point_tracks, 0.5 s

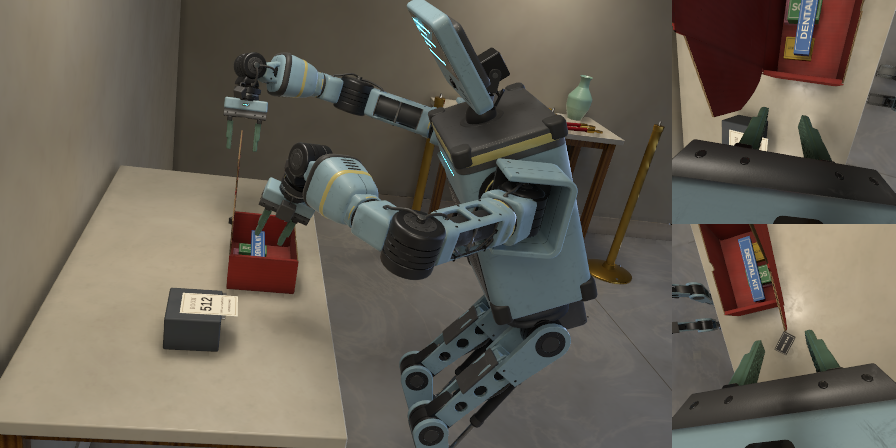R -249 -207 1776, -12 99 11, -98 -10 -15, 57. L -143 22 1461, -44 72 54, 89 40 20, 43. Base. Camera 1627, 15 -90 -41
0: (245.7, 99.1, 1.764)
1: (255.7, 146.5, 1.782)
2: (226.3, 143.0, 1.771)
10: (292.1, 192.2, 1.396)
11: (282.7, 238.8, 1.467)
12: (256.3, 227.3, 1.455)
base: (0.000, 0.000, 0.000)

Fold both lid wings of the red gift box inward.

0: (245.7, 99.2, 1.764)
1: (255.6, 146.5, 1.782)
2: (226.3, 143.0, 1.771)
10: (249.6, 178.2, 1.322)
11: (255.6, 222.6, 1.410)
12: (225.7, 217.2, 1.399)
